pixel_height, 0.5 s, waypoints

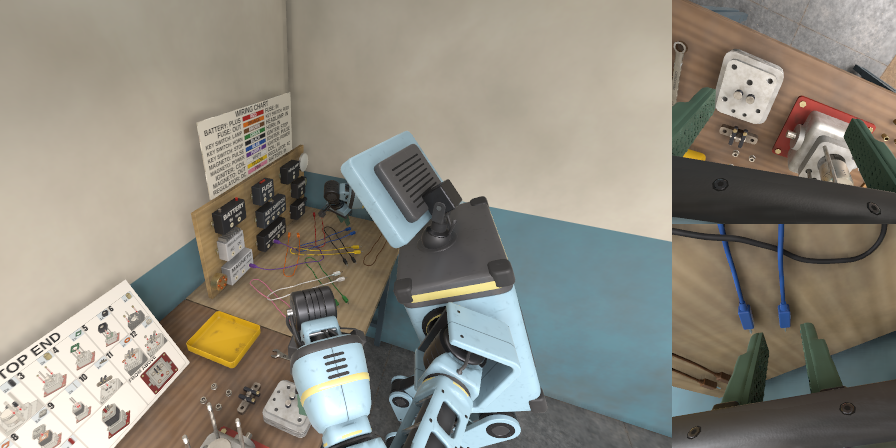R 70 808 1358, 31 89 32, -72 0 69, 29. L -25 642 427, 0 100 0, -20 0 -98, 110. Base. Camera 870, 2 52 85, 100 -4 0

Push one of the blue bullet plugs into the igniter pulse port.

R346223039507500494497 L312380229
